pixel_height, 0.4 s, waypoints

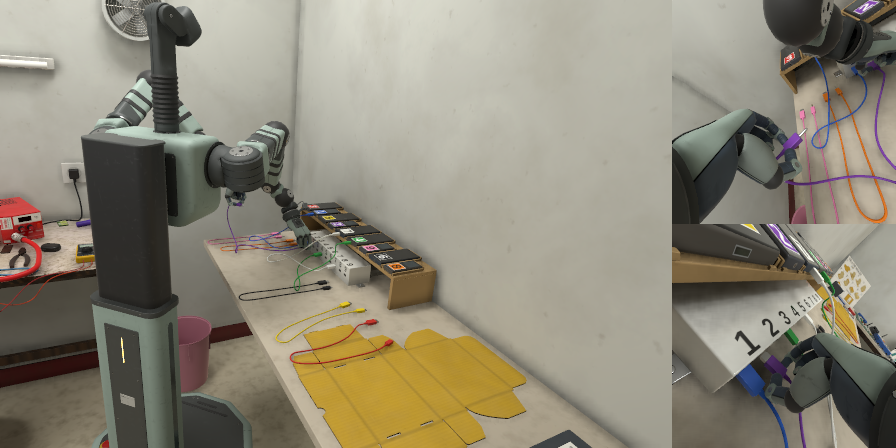R -67 626 1469, 12 99 4, 58 -3 -82, 5, tips 16 26 91, 15 50 92, 6 37 54, -8 36 48. L -326 505 1546, 16 98 -12, -61 0 -79, 3, tips 16 -27 90, 16 -48 91, 6 -38 53, -8 -36 47. Base. Camera 647, 3 33 94, 100 -8 0

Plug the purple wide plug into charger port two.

R304248022507505494495t500504498i501495497m500500500r500499500 L236205142500500500497t500494497i501507496m500500500r500500500 B500500500
